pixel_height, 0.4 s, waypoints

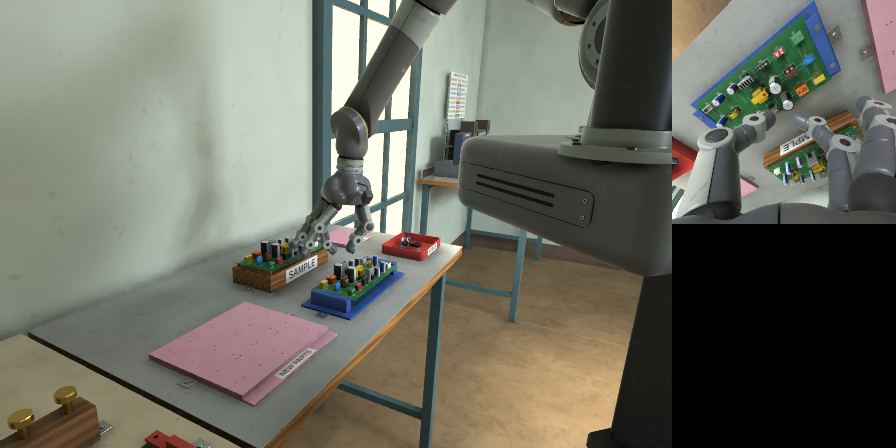R 19 318 973, -8 100 2, -92 -6 -38, 22, tips 0 -23 175, 30 101 173, 0 22 178, -30 106 171. Base. Camera 419, 0 26 96, 100 -1 0

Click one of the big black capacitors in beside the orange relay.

R351230130516441505503t500499501i500522486m500501500r500514490 B500500500
